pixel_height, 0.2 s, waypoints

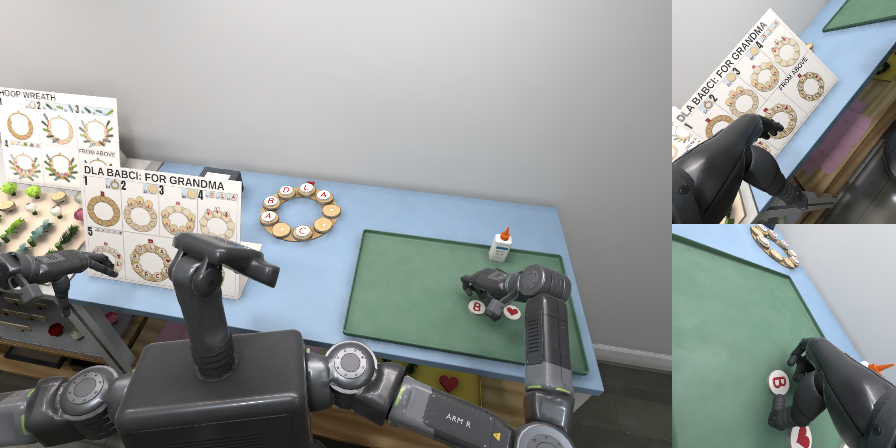R 336 860 573, 0 100 1, -49 -1 87, 30, tips 16 16 107, 16 78 107, 6 44 74, -10 41 66, -22 39 59. L -537 734 530, 3 100 3, -52 4 -86, 96, tips 15 12 123, 21 -106 124, 4 -106 125, -13 -107 122, -28 -104 102. Base. Camera 880, -1 71 70, 100 1 0

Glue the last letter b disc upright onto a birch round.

R476305015499476500499t500500500i500500500m500500499r500500498l500500499 L088290147500500500500 B500500500
